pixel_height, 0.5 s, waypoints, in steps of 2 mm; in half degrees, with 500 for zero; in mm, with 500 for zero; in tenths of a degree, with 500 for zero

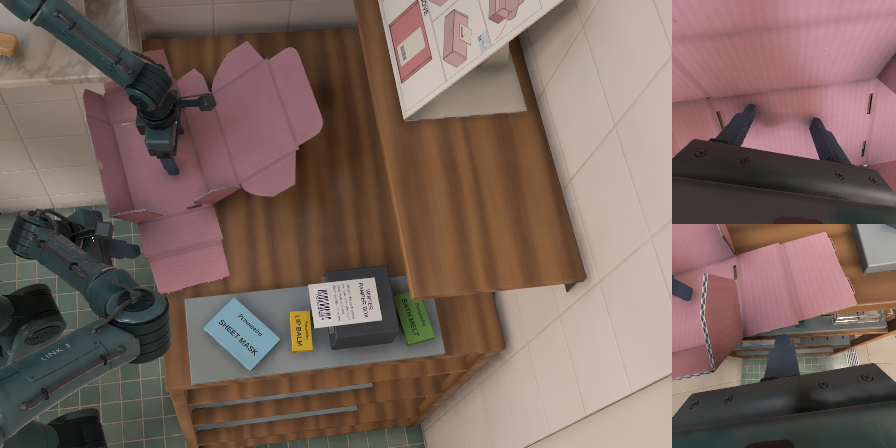R -212 1403 558, 65 74 19, 29 0 -96, 0. L -150 1380 757, 14 99 0, -2 0 -100, 76. Base. Camera 2156, 10 91 41, 99 -11 0

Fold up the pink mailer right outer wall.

R145248380503498504500 L174151383499500500501 B500500500
